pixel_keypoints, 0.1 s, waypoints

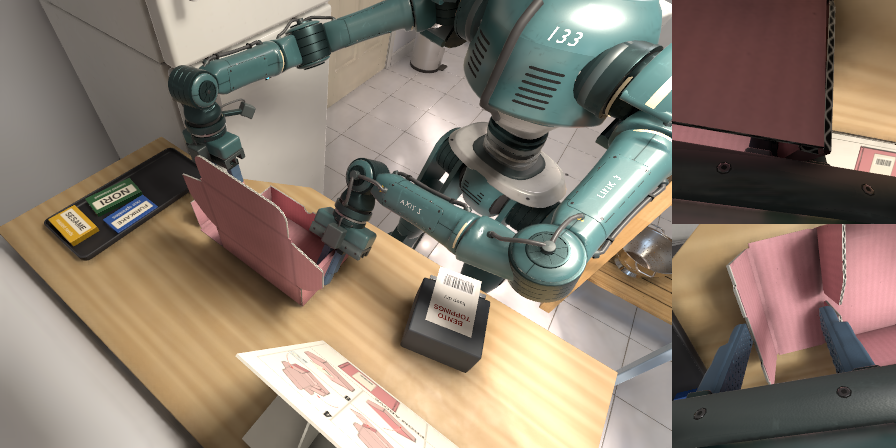R -225 -84 773, 6 69 73, 81 40 -44, 60. L -24 99 719, -38 87 32, 80 48 -35, 10. Base. Camera 647, 6 -63 -78

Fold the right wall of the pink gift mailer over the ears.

R385375485388437487412458493 L510497507491582506481573503 B500500500
